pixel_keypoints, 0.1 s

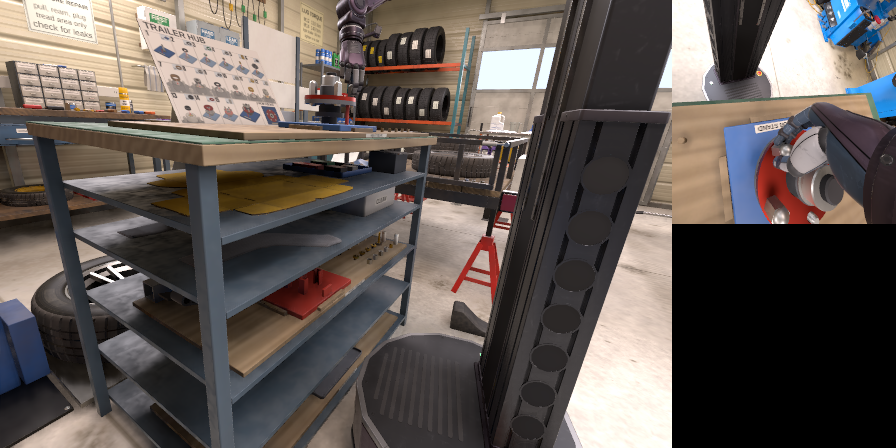R 49 -363 858, -9 77 63, 13 64 -76, 14, tips 6 25 104, 19 46 103, 6 57 105, -9 36 47, -18 35 42. Base. Camera 891, 5 -95 -30

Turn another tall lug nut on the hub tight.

R523224497516296502518303494t501495499i500508500m501507500r500500500l500500500 B500500500
